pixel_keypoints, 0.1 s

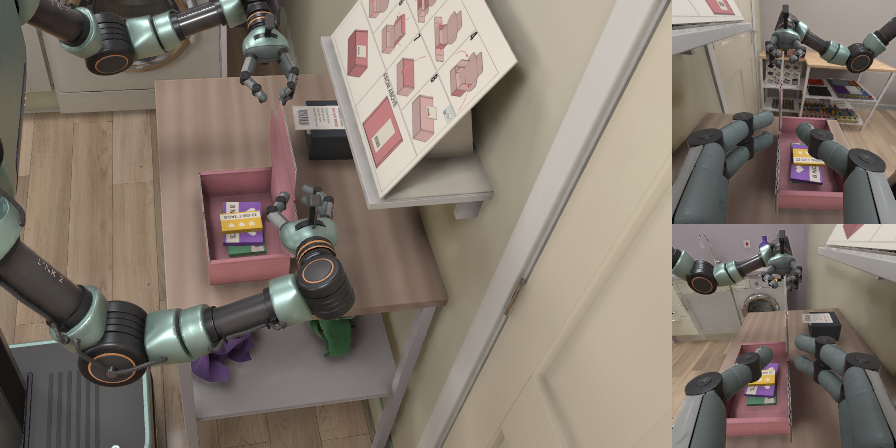R -66 -43 1233, -22 -57 79, 97 -9 21, 20, tips 0 -19 146, 12 18 147, -12 18 147. L -119 -245 1398, 16 90 -40, -97 8 -21, 21, tips 0 20 145, 12 -18 147, -12 -18 146. Base. Camera 1967, 10 -64 -76

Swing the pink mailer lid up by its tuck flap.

R475524501448462500474458501t500500500i500500500m500500500 L430232501428308501446306501t500498500i500501500m500501500 B500500500
